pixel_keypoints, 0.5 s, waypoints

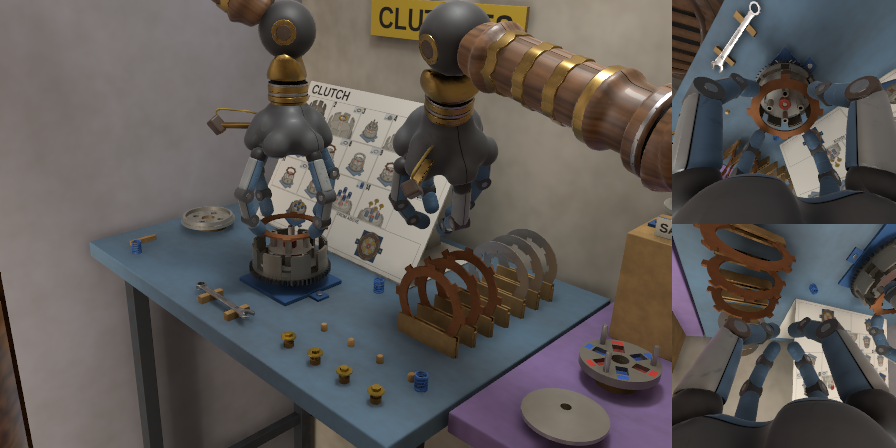R 145 -14 942, 4 68 73, -29 -69 66, 24, tips 0 -22 179, 22 0 179, 0 21 179, -22 0 179. L -73 -13 1043, -1 93 36, -68 -27 68, 97, tips 0 57 179, 59 0 179, 0 -59 179, -62 0 179. Base. Camera 1307, 1 -93 -36

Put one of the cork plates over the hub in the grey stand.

R675373578668501519662484534i500500500m500500500r500500499 L452376500433474496474500505t500480494i469500491m500532490r532500491
